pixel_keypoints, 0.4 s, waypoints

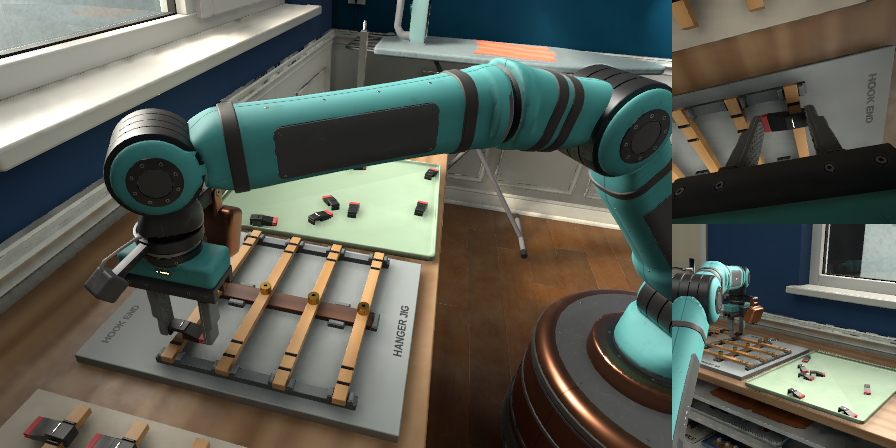R -182 128 544, -4 84 54, -97 -16 17, 49. Base. Camera 467, 4 -84 -55

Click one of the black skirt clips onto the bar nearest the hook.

R339545506375667507332652505
